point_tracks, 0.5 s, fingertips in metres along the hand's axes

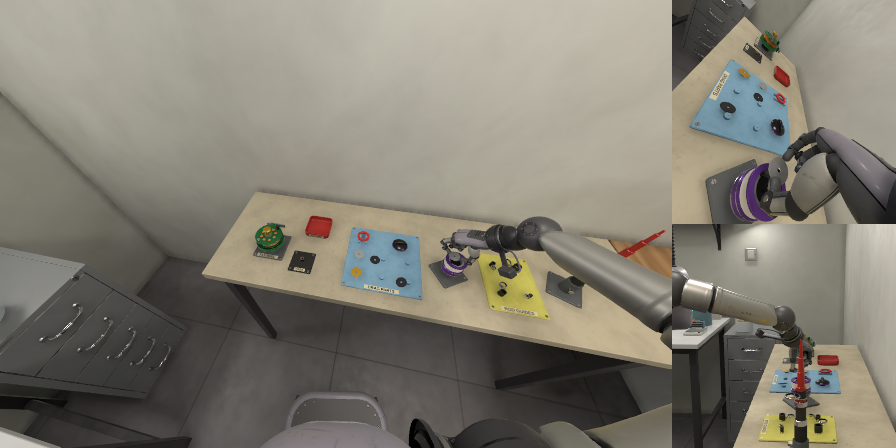R 326 90 620, -1 65 76, -71 -53 45, 15, tips 14 20 91, 14 57 91, 5 38 52, -9 36 47. Base. Camera 621, 0 -66 -75
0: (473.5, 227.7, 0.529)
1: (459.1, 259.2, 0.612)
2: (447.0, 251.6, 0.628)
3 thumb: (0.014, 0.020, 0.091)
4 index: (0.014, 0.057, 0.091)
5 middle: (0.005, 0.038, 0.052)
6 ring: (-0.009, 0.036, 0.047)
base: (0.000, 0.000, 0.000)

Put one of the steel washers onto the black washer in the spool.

0: (477.5, 230.0, 0.538)
1: (460.3, 259.1, 0.624)
2: (453.4, 254.8, 0.633)
3 thumb: (0.014, 0.023, 0.089)
4 index: (0.015, 0.050, 0.089)
5 middle: (0.006, 0.038, 0.052)
